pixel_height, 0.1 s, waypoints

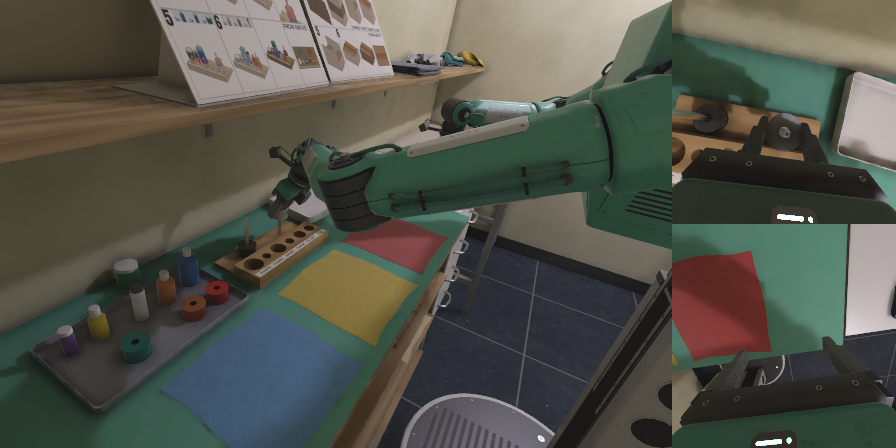R 369 384 1067, 0 100 0, 50 0 87, 110. L -112 458 894, -44 86 25, 50 0 87, 46. Base. Camera 546, 5 48 88, 99 -10 0

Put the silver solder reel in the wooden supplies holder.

R439178162500500500500 L278211083500500500490 B500500500
